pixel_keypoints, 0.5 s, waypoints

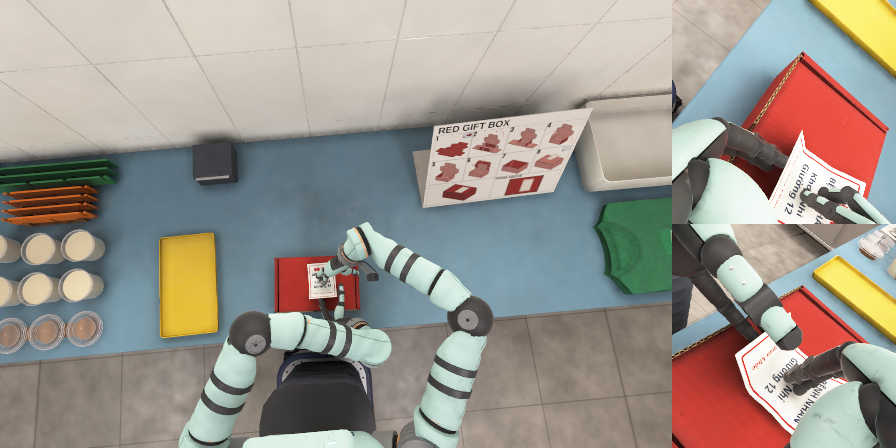R 11 149 1083, 21 41 89, -96 25 11, 81, tips 13 -10 103, 18 89 104, 5 87 104. L -15 190 1039, -22 -84 50, 55 -53 -64, 81, tips 12 10 103, 17 -81 106, 3 -89 105. Base. Camera 1990, 0 -21 -98

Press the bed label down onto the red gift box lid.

R494557509520571506487584508t500500500i500500500m496505502 L503669500504591501484614501t501500500i501502500m500500500 B500500500
